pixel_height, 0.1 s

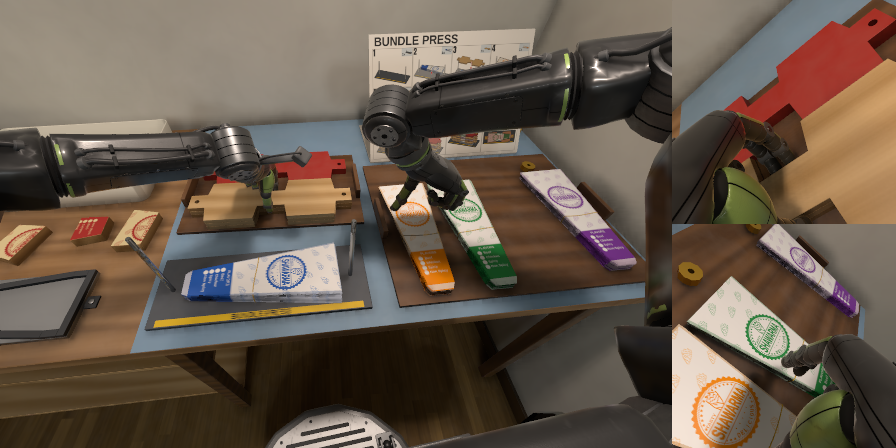R 172 405 400, -2 100 0, 99 2 11, 96, tips 15 -9 123, 24 103 125, 6 104 126, -10 40 66, -22 39 60. L -148 455 472, 0 100 1, 8 1 -100, 45, tips 15 -15 125, 23 -76 126, 6 -74 126, -10 -40 66, -21 -39 60. Base. Head -10 49. Camera 494, 0 76 65, 100 0 0

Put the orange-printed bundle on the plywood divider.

R423203089500500500500t500500500i500500500m500500500r500500500l500500500 L269196039500500500484t500500499i500506500m500502500r500500500l500500500 B500500500
